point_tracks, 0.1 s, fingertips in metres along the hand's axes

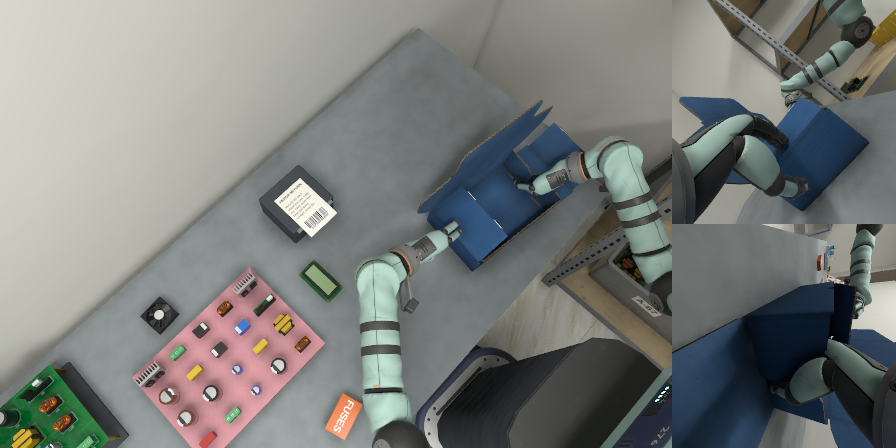R 423 -99 1173, -35 -19 92, -80 57 -19, 0, tips 13 33 104, 18 42 105, 4 43 105. L 222 34 1062, 43 -10 90, -67 63 39, 52, tips 12 -7 104, 17 -71 105, 3 -71 105. Base. Camera 1096, 0 -33 -94
0: (561.1, 186.2, 1.063)
1: (524.6, 177.1, 1.175)
2: (518.1, 181.9, 1.171)
3 thumb: (0.013, 0.033, 0.104)
4 index: (0.018, 0.042, 0.105)
5 middle: (0.004, 0.043, 0.105)
10: (427.7, 247.6, 0.954)
11: (430.3, 250.0, 1.076)
12: (456.8, 228.4, 1.047)
13 thumb: (0.012, -0.007, 0.104)
14 index: (0.017, -0.071, 0.105)
15 middle: (0.003, -0.071, 0.105)
base: (0.000, 0.000, 0.000)

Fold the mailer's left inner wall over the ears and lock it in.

0: (561.2, 186.4, 1.066)
1: (524.5, 177.5, 1.178)
2: (518.1, 182.4, 1.174)
3 thumb: (0.020, 0.062, 0.087)
4 index: (0.015, 0.016, 0.090)
5 middle: (0.004, 0.039, 0.103)
10: (440.2, 241.1, 0.955)
11: (441.1, 244.3, 1.077)
12: (468.1, 222.5, 1.049)
14 index: (0.018, -0.072, 0.105)
